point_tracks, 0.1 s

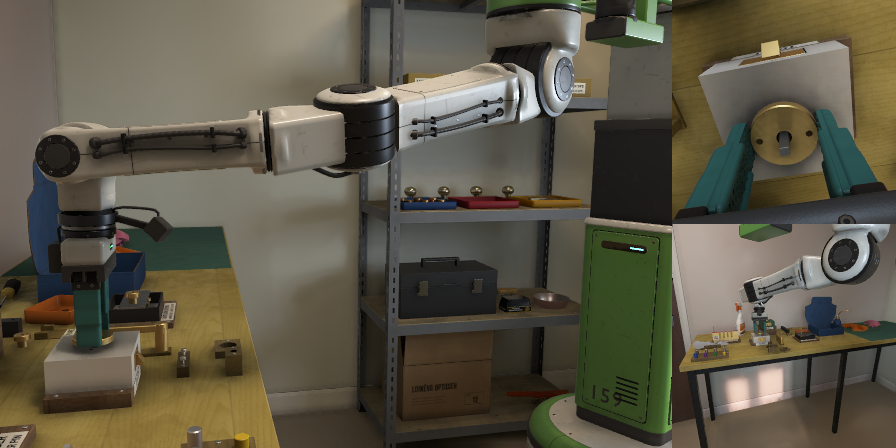R -309 135 779, -1 99 14, 21 14 -97, 48. Base. Camera 318, 1 -99 -13
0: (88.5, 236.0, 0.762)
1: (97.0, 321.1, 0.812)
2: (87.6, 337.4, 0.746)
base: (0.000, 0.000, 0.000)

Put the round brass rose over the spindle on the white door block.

0: (86.1, 237.6, 0.762)
1: (94.5, 323.8, 0.806)
2: (86.2, 337.8, 0.750)
